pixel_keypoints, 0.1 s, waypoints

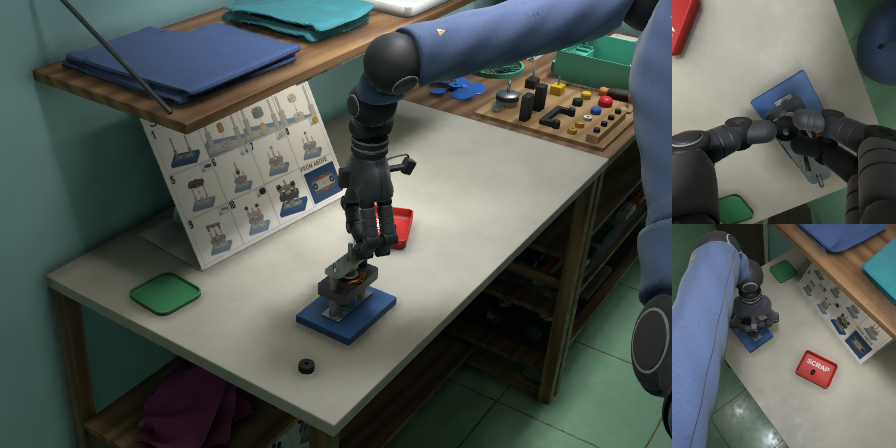R 47 38 1500, -4 86 50, 35 48 -80, 15, tips 0 -19 158, 15 18 159, -15 18 160. Base. Camera 904, 3 -86 -50

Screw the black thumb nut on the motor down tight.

R530439500522523501531541498t500499500i500502500m500502500 B500500500
